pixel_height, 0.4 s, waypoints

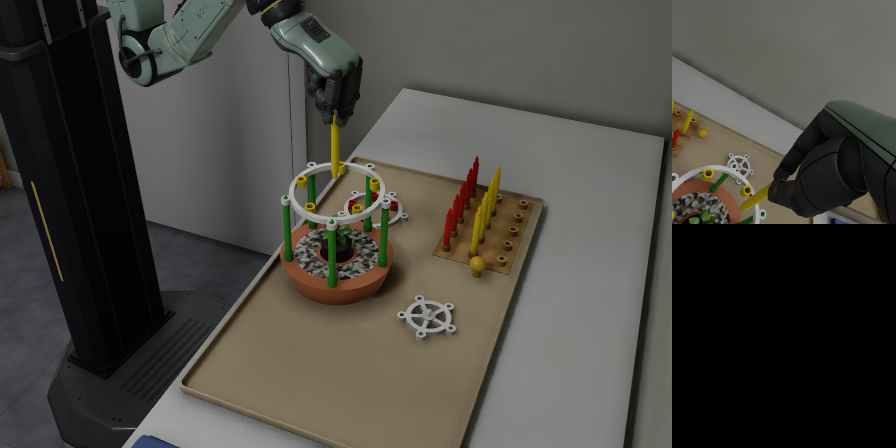R -3 550 1007, 4 100 -2, 83 -5 -56, 0, tips 20 47 149, 22 68 151, 8 54 75, -13 51 67. Base. Camera 907, 0 60 80, 100 0 0

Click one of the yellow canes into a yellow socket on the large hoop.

R307134337500511500500t502508498i501492497m500500500r500499501 B500500500
